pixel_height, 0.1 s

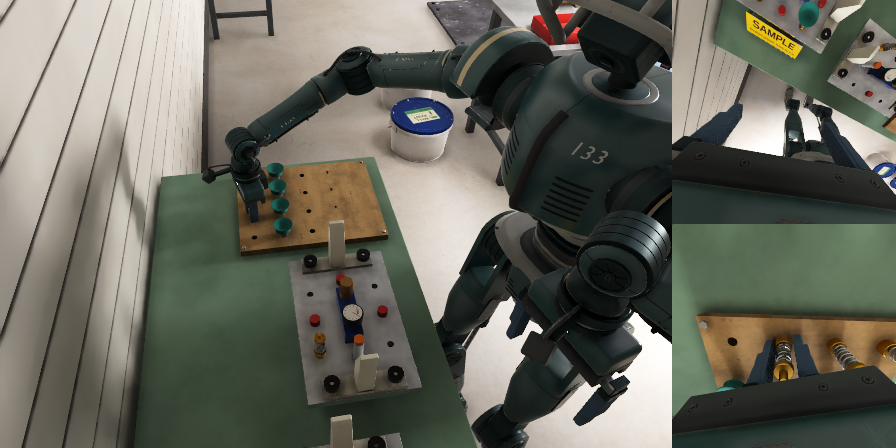R -194 888 901, 0 100 0, -42 0 91, 26. L 260 549 299, 0 100 0, -41 0 91, 110. Base. Camera 902, 1 72 70, 100 -2 0

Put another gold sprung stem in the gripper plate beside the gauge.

R251212014500500500487 B500500500
